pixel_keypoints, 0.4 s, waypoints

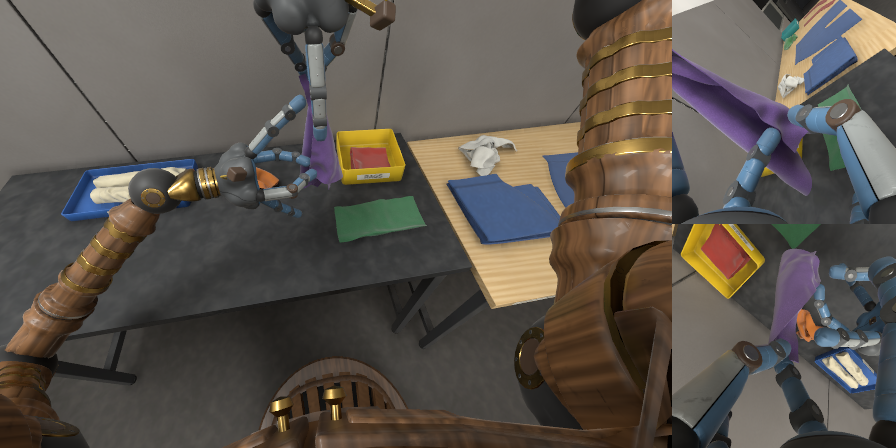R -43 -255 441, -6 28 96, -99 14 -10, 0, tips 0 -3 178, 115 0 177, -12 5 181, -115 0 177. L -65 -121 564, 92 -22 33, 37 75 -54, 20, tips 0 20 179, 146 0 157, 0 -20 179, -146 0 157. Base. Head -10 54. Camera 648, 0 -58 -81

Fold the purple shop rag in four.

R471157499t500512493i500500500m512476487r500500500 L422427510481424506474404512t500500500i500500500m500500500r499500500 B500500500
